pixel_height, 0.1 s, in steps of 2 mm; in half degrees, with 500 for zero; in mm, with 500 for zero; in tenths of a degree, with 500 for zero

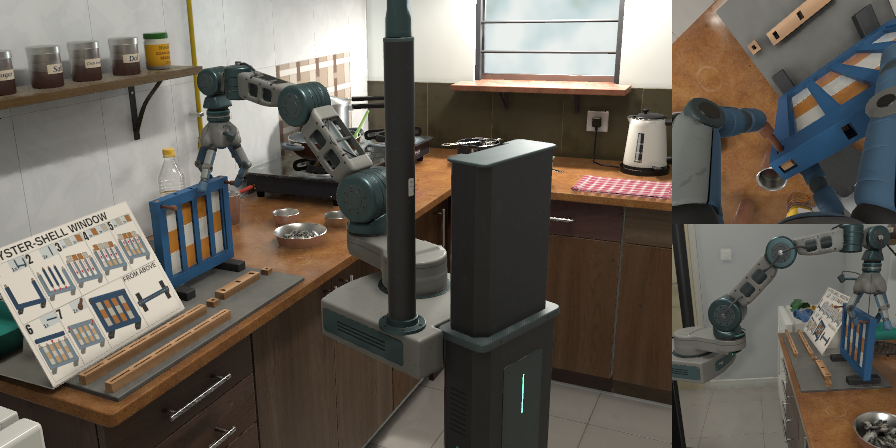R -313 475 1927, 0 100 0, -94 0 34, 54, tips 0 -37 155, 117 0 144, 0 36 156, -117 0 144. Base. Camera 1548, -1 30 95, 100 4 0

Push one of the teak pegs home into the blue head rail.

R222180536500497501450t500520493i493500505m500470487r507500505 B500500500
